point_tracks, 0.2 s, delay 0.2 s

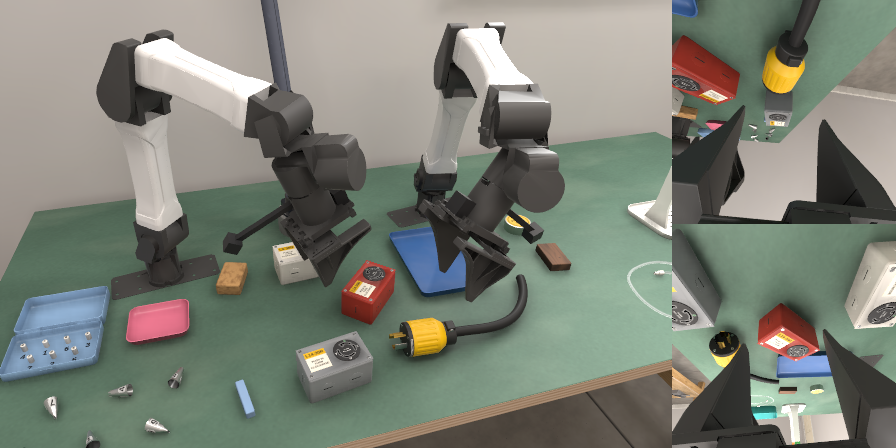R -34 69 758, 33 69 64, -47 -47 75, 75. L 185 84 713, -52 81 26, 30 46 -84, 75. Camera 594, -1 -83 -55
0: (284.0, 213.0, 0.681)
1: (327.5, 282.7, 0.723)
2: (301.5, 250.6, 0.794)
10: (506.9, 213.4, 0.682)
11: (475.3, 297.3, 0.674)
12: (442.5, 262.2, 0.753)

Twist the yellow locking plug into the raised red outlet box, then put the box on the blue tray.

0: (283.9, 213.1, 0.681)
1: (327.4, 282.8, 0.722)
2: (301.5, 250.7, 0.793)
10: (506.0, 218.2, 0.686)
11: (471.9, 300.7, 0.681)
12: (445.3, 265.7, 0.764)
